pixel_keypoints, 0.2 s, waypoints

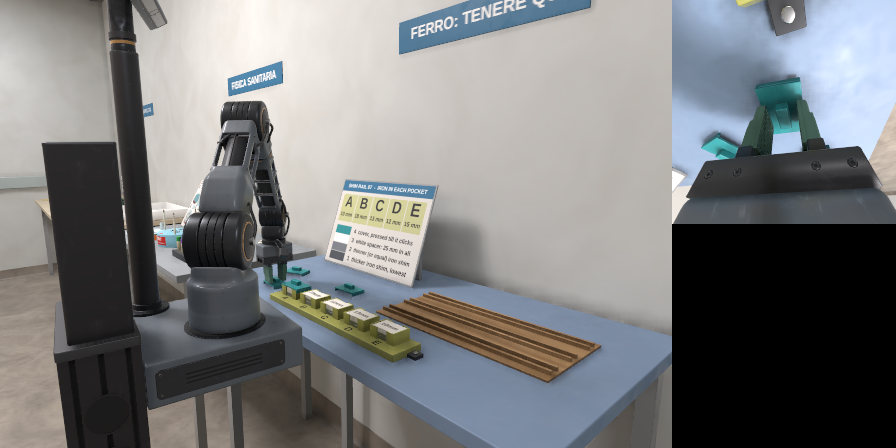R -182 158 1309, 1 98 17, -83 11 -54, 32. Base. Camera 395, -2 -99 -17

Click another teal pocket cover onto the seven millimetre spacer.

R437520500445576498433580503
